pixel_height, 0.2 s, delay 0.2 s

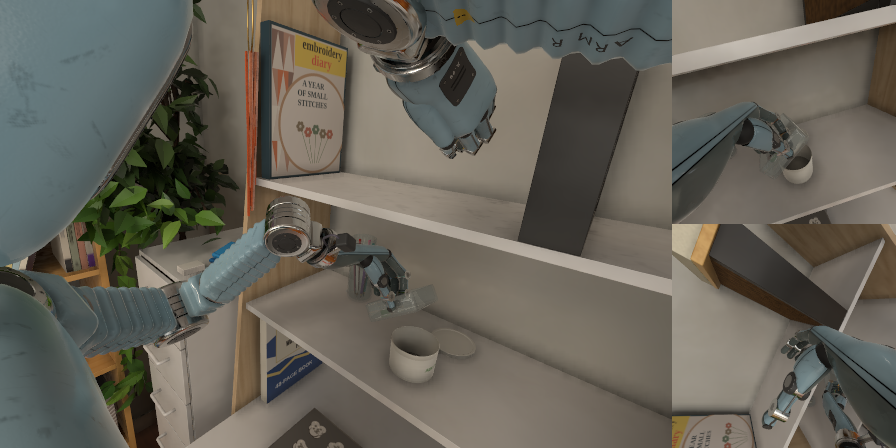R 109 -45 427, -31 -6 95, 85 42 30, 108, tips 16 23 126, 25 155 127, 7 155 127, -11 156 122, -28 156 103. L 118 296 504, 35 89 -28, -66 3 -75, 0, tips 19 -83 125, 25 -99 125, 5 -96 122, -11 -109 123, -27 -112 106. Camera 478, 2 29 96, 100 -6 0

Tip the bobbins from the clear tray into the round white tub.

R424094523500500500500 L417308191470497484500t502481492i498511496m500508497r500500500l500500500
